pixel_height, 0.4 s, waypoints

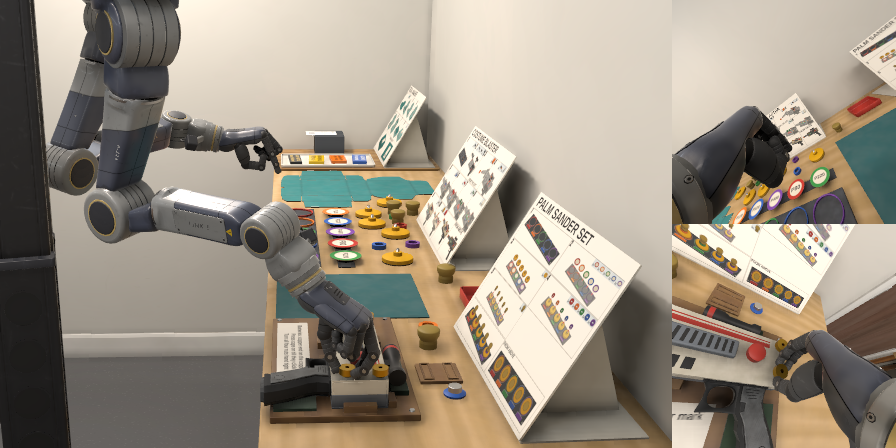R 21 551 1171, -1 100 1, 97 1 -25, 16, tips 16 32 124, 24 63 125, 6 63 124, -10 41 58, -21 41 53. L -128 394 1843, 64 76 4, -76 64 -4, 0, tips 21 -44 80, 17 -48 124, 6 -44 74, -10 -40 66, -22 -39 59. Base. Camera 614, 0 27 96, 100 -1 0

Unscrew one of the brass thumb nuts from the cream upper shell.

R346365064500405500485t501517495i498491497m500492497r499503498l500500499 L275168220t500500501i500500500m500500500r500500500l500500500 B500500500
